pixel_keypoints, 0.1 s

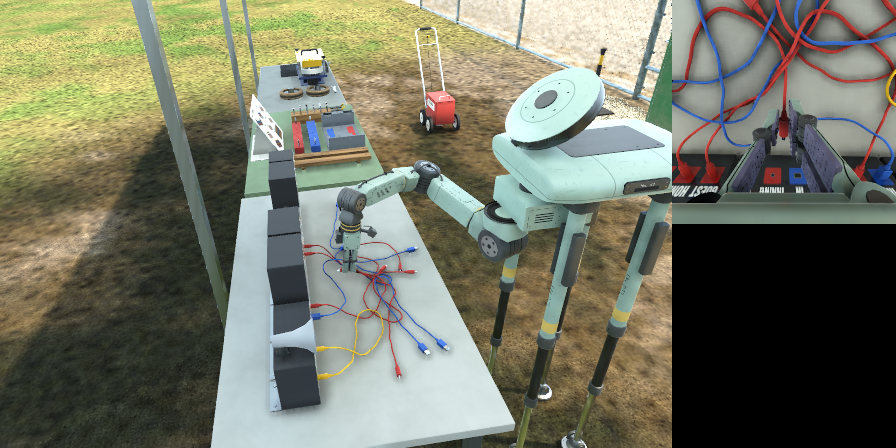R 42 139 1497, -2 86 51, 14 51 -85, 12. Base. Camera 1808, -7 -84 -53

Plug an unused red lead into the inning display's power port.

R513515500511557497512563503
